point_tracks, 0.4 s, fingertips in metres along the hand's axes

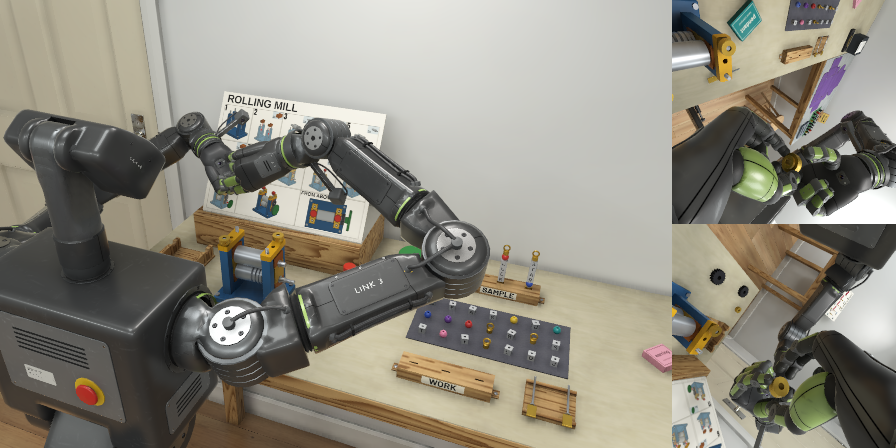R -166 -97 1119, -36 -12 92, -82 51 -25, 35, tips 15 22 124, 24 72 125, 6 72 125, -10 40 66, -21 39 60. L -175 -98 1134, 37 12 -92, -44 -85 -29, 10, tips 15 -30 124, 15 -64 125, 6 -45 63, -10 -43 56, -22 -42 51. Base. Camera 821, 2 -86 -51
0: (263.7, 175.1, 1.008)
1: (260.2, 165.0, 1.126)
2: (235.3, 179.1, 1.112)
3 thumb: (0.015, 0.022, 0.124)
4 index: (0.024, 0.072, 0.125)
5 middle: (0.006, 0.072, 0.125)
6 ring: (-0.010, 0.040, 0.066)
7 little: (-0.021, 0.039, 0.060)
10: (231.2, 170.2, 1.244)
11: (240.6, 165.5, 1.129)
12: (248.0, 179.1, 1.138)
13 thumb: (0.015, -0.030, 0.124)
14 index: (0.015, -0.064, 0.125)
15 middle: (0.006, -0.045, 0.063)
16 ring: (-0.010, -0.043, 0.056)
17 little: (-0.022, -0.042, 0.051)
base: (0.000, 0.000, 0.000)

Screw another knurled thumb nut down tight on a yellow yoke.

0: (263.7, 175.0, 1.008)
1: (255.5, 167.5, 1.123)
2: (240.1, 176.3, 1.115)
3 thumb: (0.015, 0.032, 0.124)
4 index: (0.024, 0.063, 0.125)
5 middle: (0.006, 0.063, 0.125)
10: (231.2, 170.1, 1.244)
11: (241.8, 167.7, 1.130)
12: (246.8, 176.8, 1.136)
13 thumb: (0.016, -0.037, 0.123)
14 index: (0.016, -0.057, 0.123)
17 little: (-0.021, -0.041, 0.051)
